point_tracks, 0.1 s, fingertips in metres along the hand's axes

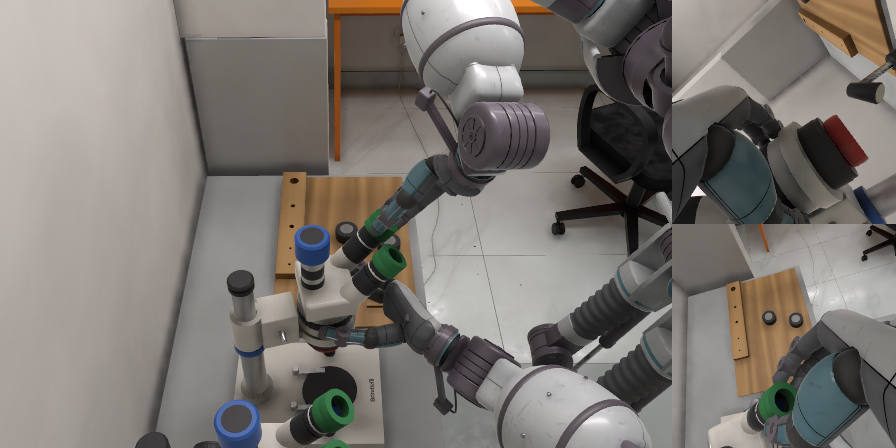R 77 -7 990, -67 63 40, 35 -22 91, 35, tips 22 28 153, 33 83 154, 9 83 154. L -7 129 1046, -99 -9 -5, -3 70 -71, 81, tips 21 -8 153, 33 -109 155, 9 -110 155. Base. Camera 1893, 0 -71 -70
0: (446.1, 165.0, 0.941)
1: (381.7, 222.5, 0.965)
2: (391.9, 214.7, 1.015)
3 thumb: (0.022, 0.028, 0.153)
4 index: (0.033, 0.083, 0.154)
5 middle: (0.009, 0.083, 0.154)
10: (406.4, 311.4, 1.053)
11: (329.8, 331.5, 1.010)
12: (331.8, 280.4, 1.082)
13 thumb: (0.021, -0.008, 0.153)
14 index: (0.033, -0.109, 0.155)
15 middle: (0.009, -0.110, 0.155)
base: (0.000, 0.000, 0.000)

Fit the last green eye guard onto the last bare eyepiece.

0: (444.3, 165.8, 0.941)
1: (382.5, 223.1, 0.973)
2: (390.2, 217.1, 1.009)
3 thumb: (0.022, 0.035, 0.152)
4 index: (0.033, 0.079, 0.153)
5 middle: (0.009, 0.079, 0.153)
10: (406.3, 311.4, 1.052)
11: (329.9, 327.7, 1.015)
12: (331.6, 283.9, 1.077)
13 thumb: (0.022, -0.034, 0.151)
14 index: (0.033, -0.096, 0.155)
15 middle: (0.007, -0.096, 0.154)
